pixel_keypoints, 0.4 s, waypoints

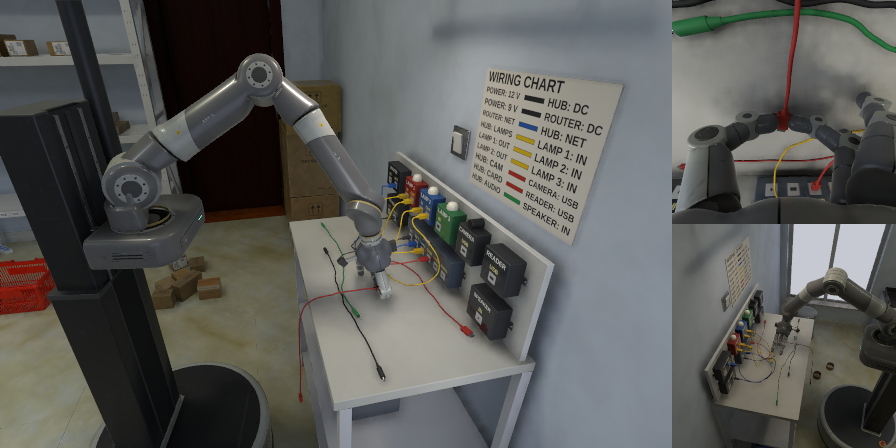R 128 189 1079, 19 83 52, -22 -48 85, 11, tips 0 -19 157, 30 100 173, 0 15 159, -30 95 176. Camera 671, -1 -89 -45

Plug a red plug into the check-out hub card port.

R536552510543603512541597504t500512492i500496503m500478486r500500500
